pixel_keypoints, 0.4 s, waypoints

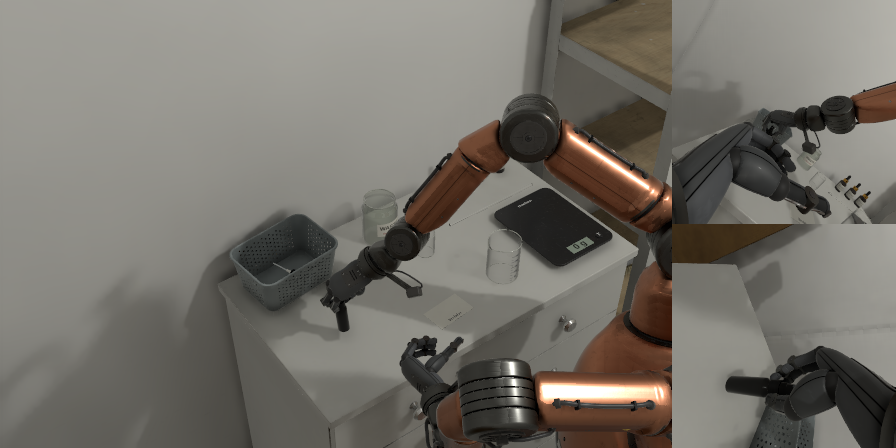R 7 152 1764, -19 43 89, -87 35 -35, 12, tips 12 25 104, 21 50 106, 5 50 105, -8 36 47. L 164 199 1591, 37 -62 69, 93 21 -31, 30, tips 21 11 103, 17 -30 90, 5 -32 88, -8 -30 85. Camera 2218, -5 -75 -66

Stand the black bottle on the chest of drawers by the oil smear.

R516585504508616503498622505t504516495i497487495m500495497r500500500 L571744500604672501580663500t500500500i500500500m500501499r500500499
